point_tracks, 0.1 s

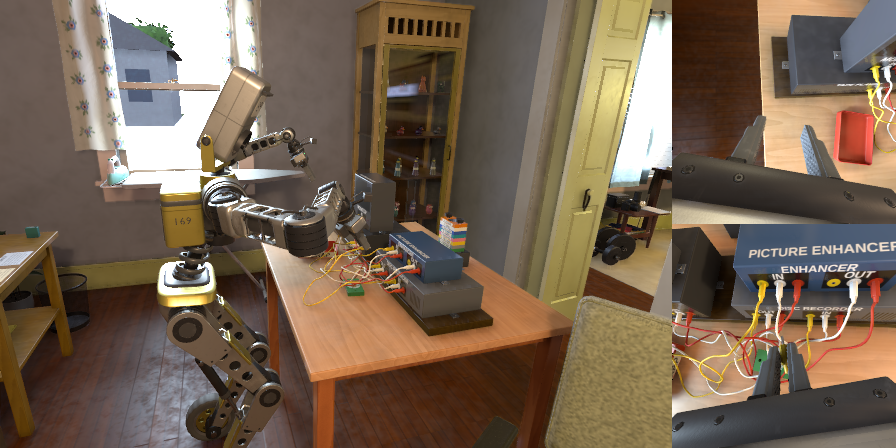R 85 62 1228, 46 69 55, 53 28 -80, 10. L -103 -203 1761, 48 83 29, 3 31 -95, 45. Base. Camera 1409, 2 -95 -31
0: (345.2, 215.8, 1.162)
1: (360.0, 242.0, 1.240)
2: (365.9, 245.1, 1.216)
10: (297.4, 152.5, 1.727)
11: (311.2, 178.1, 1.731)
12: (311.5, 175.1, 1.792)
base: (0.000, 0.000, 0.000)

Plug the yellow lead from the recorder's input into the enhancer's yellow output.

0: (354.1, 224.4, 1.141)
1: (375.1, 248.6, 1.211)
2: (379.6, 251.9, 1.187)
